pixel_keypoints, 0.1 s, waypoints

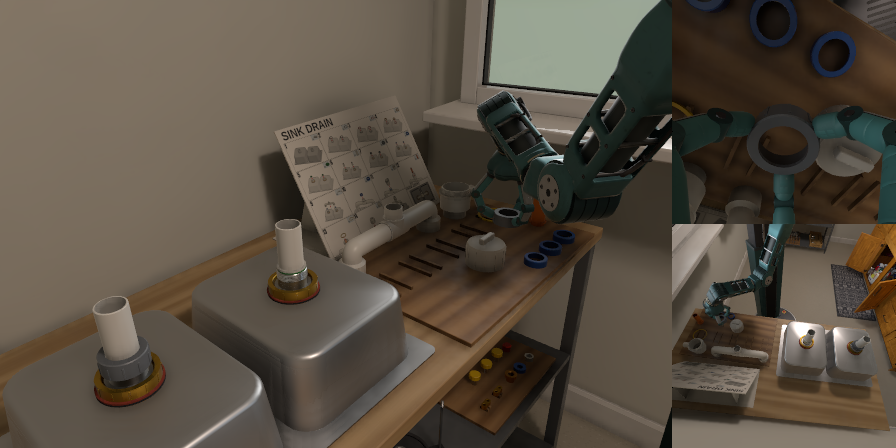R 358 -15 1099, 4 90 43, -74 32 -60, 52, tips 0 -35 145, 29 17 141, -29 17 141. Base. Camera 553, -4 -90 -43

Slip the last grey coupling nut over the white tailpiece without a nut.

R677379485678456482664469489t500510496i490494496m510494496 B500500500
